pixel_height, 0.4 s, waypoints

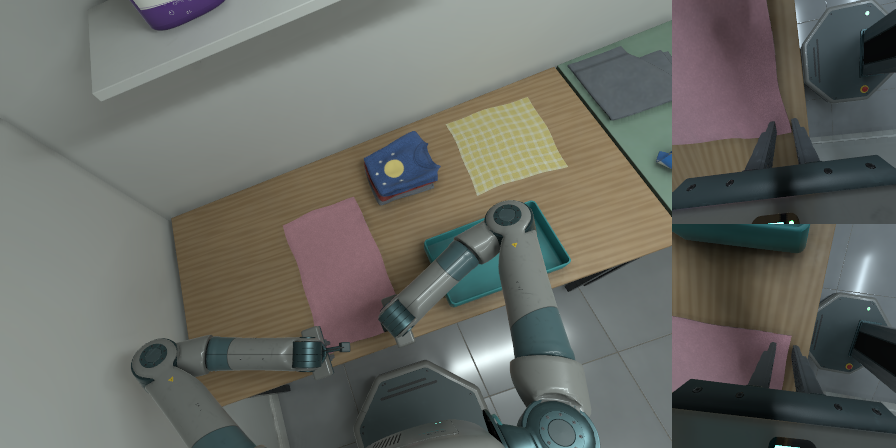R -48 1172 142, -3 100 8, 30 8 -95, 29. L -264 1172 66, -2 100 8, 30 9 -95, 29. Base. Camera 1207, -19 91 37, 98 20 0

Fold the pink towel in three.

R399324015 L329351014 B500501500
